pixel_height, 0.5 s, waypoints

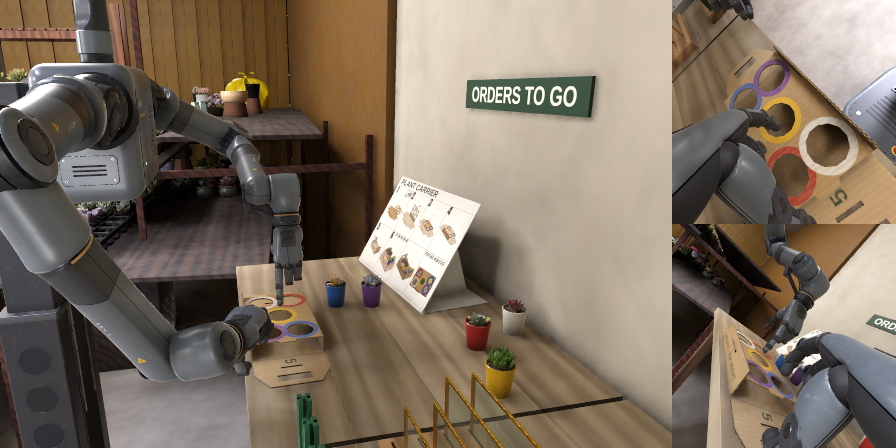R -157 456 825, 15 83 54, 15 -56 81, 39, tips 17 8 115, 27 84 117, 6 44 75, -13 40 67. L -133 449 1132, -6 92 39, -18 -39 90, 66, tips 19 1 123, 31 -120 115, 6 -44 75, -13 -41 67. Base. Camera 540, 0 26 96, 100 1 0

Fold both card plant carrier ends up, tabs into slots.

R272347070469461506501t500500501i500500500m500500499r500500500 L270269085452500492499t500500500i500500500m500500499r500500500 B500500500
